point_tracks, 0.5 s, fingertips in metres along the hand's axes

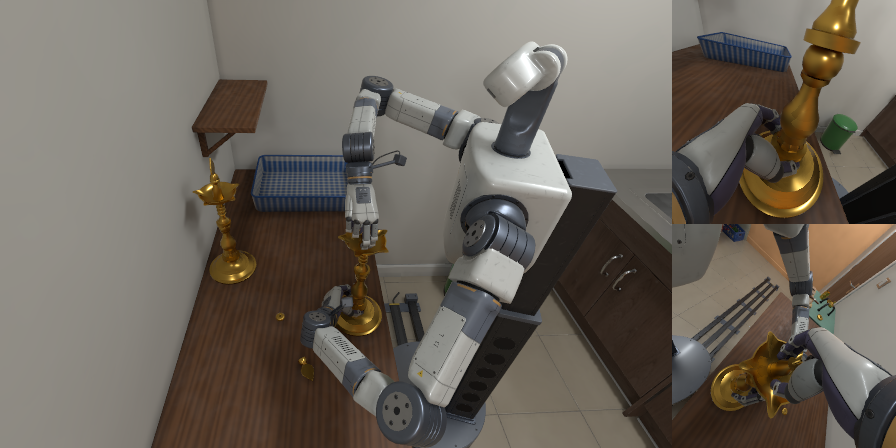R 73 33 900, -4 76 65, 11 65 -75, 33, tips 15 23 124, 23 71 125, 6 71 126, -10 40 66, -21 39 60. L 60 238 1073, 68 31 66, 31 70 -64, 41, tips 16 -17 124, 24 -77 125, 7 -70 126, -10 -43 56, -22 -42 51. Base. Camera 1721, 4 -76 -64
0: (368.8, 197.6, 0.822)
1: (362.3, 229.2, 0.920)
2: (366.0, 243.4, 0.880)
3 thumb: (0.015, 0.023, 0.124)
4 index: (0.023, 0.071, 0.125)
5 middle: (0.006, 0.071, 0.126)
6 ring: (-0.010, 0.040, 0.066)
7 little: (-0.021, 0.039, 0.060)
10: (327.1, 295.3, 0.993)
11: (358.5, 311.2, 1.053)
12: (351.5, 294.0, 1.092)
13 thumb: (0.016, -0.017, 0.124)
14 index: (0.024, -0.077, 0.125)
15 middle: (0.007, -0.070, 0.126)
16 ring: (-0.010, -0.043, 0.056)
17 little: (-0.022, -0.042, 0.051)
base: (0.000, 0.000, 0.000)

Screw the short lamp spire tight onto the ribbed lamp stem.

0: (369.4, 198.1, 0.822)
1: (355.0, 233.1, 0.908)
2: (374.2, 240.1, 0.891)
3 thumb: (0.015, 0.022, 0.124)
6 ring: (-0.010, 0.041, 0.065)
10: (327.1, 294.8, 0.995)
11: (357.6, 308.8, 1.058)
12: (352.4, 296.0, 1.088)
13 thumb: (0.023, -0.051, 0.115)
14 index: (0.022, -0.060, 0.121)
15 middle: (0.005, -0.052, 0.119)
17 little: (-0.021, -0.042, 0.051)
